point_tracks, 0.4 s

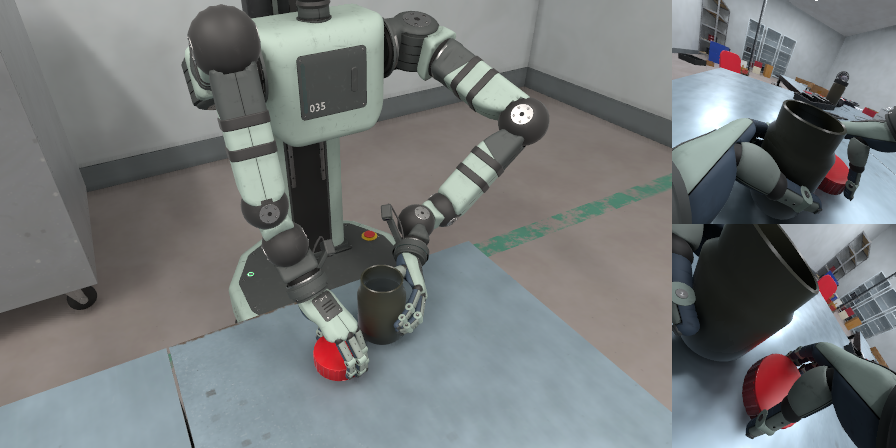R 8 206 809, 5 82 57, 70 38 -61, 81, tips 13 -10 103, 18 85 105, 3 83 105, -10 80 102. L 77 143 842, -74 63 -25, -60 -44 67, 80, tips 13 9 103, 18 -84 105, 3 -83 105, -10 -81 102. Camera 650, -4 -82 -57
0: (336.9, 295.7, 0.741)
1: (318.9, 335.0, 0.840)
2: (363.3, 368.3, 0.779)
3: (0.013, -0.010, 0.103)
4: (0.018, 0.085, 0.105)
5: (0.003, 0.083, 0.105)
6: (-0.010, 0.080, 0.102)
10: (430.6, 262.0, 0.871)
11: (362.0, 292.5, 0.875)
12: (401.7, 325.9, 0.808)
13: (0.013, 0.009, 0.103)
14: (0.018, -0.084, 0.105)
15: (0.003, -0.083, 0.105)
16: (-0.010, -0.081, 0.102)

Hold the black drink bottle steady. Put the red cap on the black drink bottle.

0: (337.0, 294.9, 0.740)
1: (322.6, 337.0, 0.833)
2: (359.1, 364.4, 0.783)
3: (0.013, 0.005, 0.106)
4: (0.018, 0.075, 0.107)
5: (0.003, 0.079, 0.105)
6: (-0.010, 0.076, 0.103)
10: (430.6, 262.0, 0.871)
11: (365.6, 295.5, 0.869)
12: (397.6, 322.4, 0.815)
13: (0.013, -0.009, 0.107)
14: (0.018, -0.071, 0.106)
15: (0.003, -0.076, 0.105)
16: (-0.010, -0.078, 0.103)
